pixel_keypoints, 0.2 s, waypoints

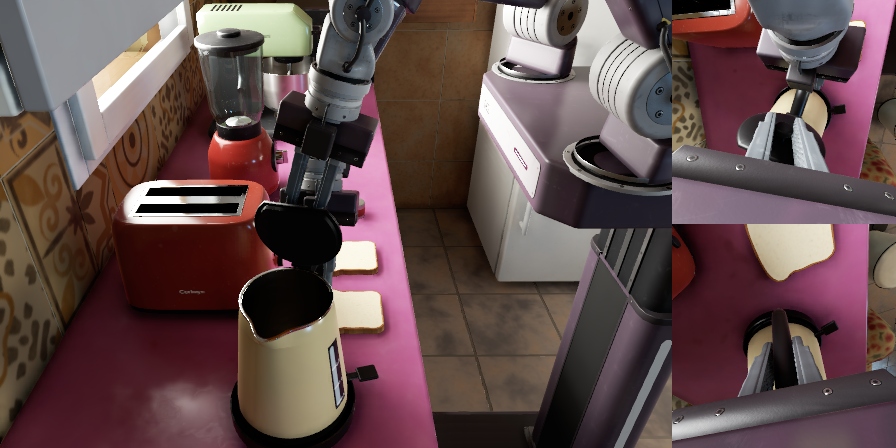R -31 91 810, -5 98 17, 99 8 -13, 24. L -43 -15 695, -26 81 52, 94 33 -4, 23. Camera 660, 0 -84 -55

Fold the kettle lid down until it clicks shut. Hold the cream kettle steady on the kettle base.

R483471500472587498485589501 L490356499481488500453474499
